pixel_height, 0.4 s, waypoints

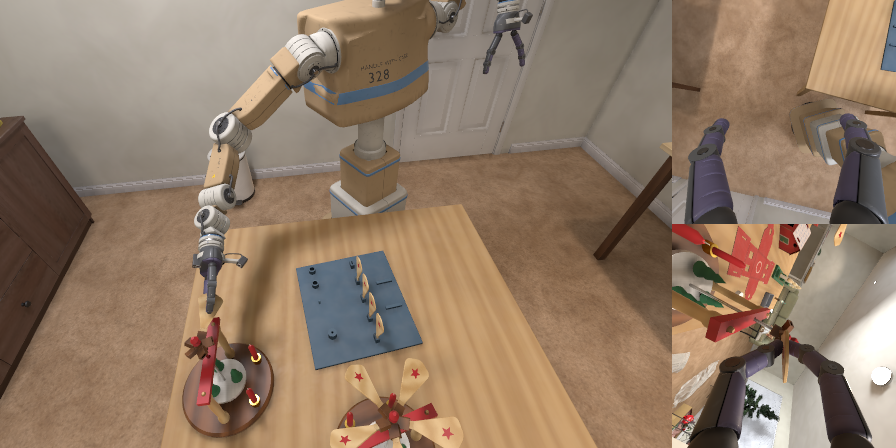R -302 670 405, 16 18 -97, 42 -90 -9, 0, tips 0 -7 145, 0 7 146. L 524 460 1143, 11 94 -33, -91 -3 -41, 126, tips 0 75 146, 0 -74 147. Base. Camera 920, -2 71 70, 100 3 0

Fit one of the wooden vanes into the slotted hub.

R204307250495494501501t500511495i500483492 L504065459 B500500500
